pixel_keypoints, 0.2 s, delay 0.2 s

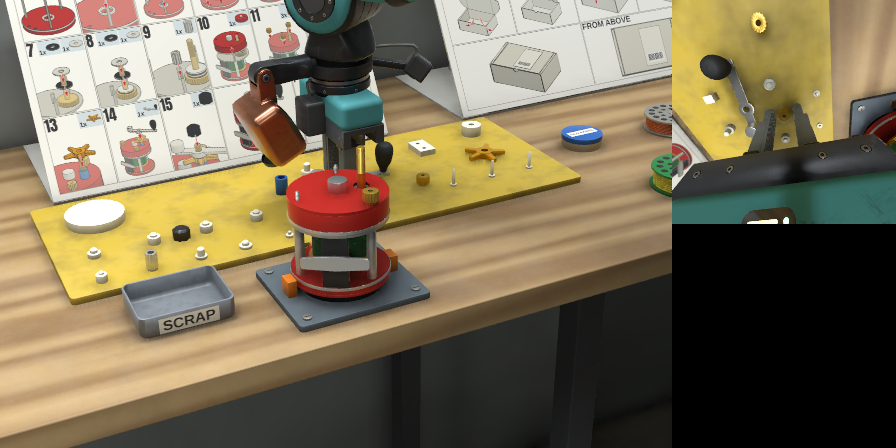R 8 -35 1157, 4 89 46, 42 40 -82, 26. Base. Camera 515, -3 -89 -45

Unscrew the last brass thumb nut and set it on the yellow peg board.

R502228480497380481514402480 B500500500
